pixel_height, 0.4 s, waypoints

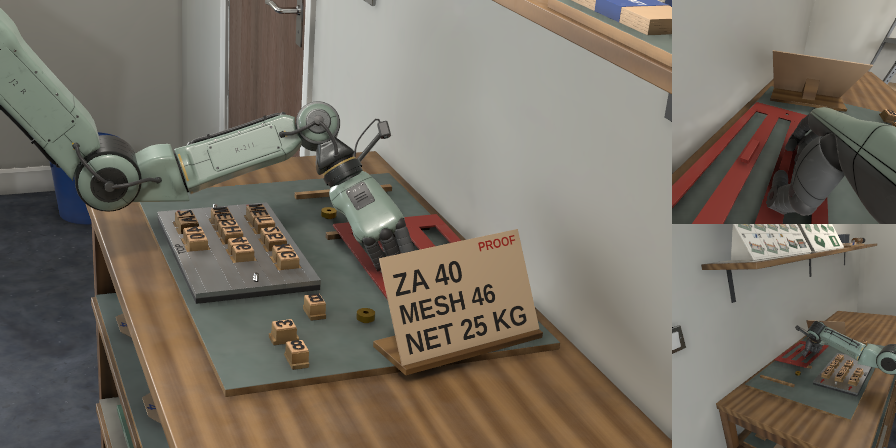R 151 799 1642, 42 89 16, 30 3 -95, 20, tips 22 29 129, 23 84 130, 8 53 89, -14 48 79. Base. Camera 819, 2 41 91, 100 -5 0

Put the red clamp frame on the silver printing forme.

R404259024505501485485t501518493i503478491m500499493r500500495 B501500500
